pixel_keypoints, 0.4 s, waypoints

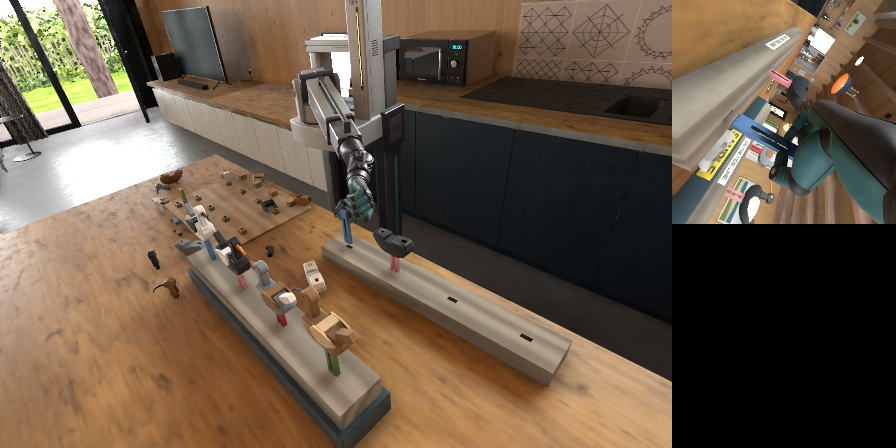R 17 -8 918, -67 59 -45, 69 29 -66, 1, tips 17 32 104, 18 64 105, 7 33 77, -8 30 69, -17 31 62. Base. Camera 1541, -11 -83 -54

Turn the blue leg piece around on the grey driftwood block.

R535454500503493497507494503t500502500i501497498m500500501r500500500l501501502 B500499500
